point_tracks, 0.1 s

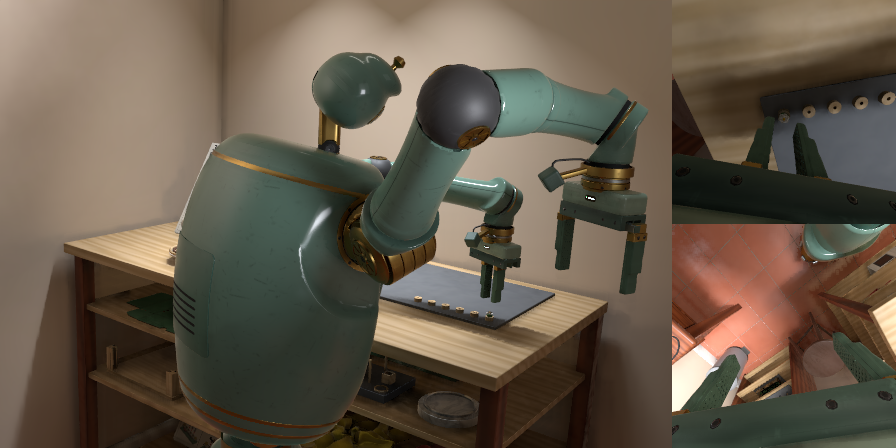R 359 68 1078, -5 97 22, -47 -22 86, 110. L 332 151 1660, -5 97 22, -49 -22 85, 24. Base. Camera 565, 5 -97 -22
0: (603.6, 186.7, 1.051)
1: (629.9, 284.8, 1.022)
2: (559.6, 259.4, 1.134)
10: (495.3, 239.3, 1.633)
11: (483.1, 290.5, 1.678)
12: (496.5, 296.5, 1.641)
base: (0.000, 0.000, 0.000)

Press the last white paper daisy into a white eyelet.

0: (603.7, 186.8, 1.051)
1: (629.9, 284.9, 1.022)
2: (559.7, 259.5, 1.134)
10: (493.8, 249.9, 1.639)
11: (481.8, 300.7, 1.684)
12: (495.1, 306.9, 1.647)
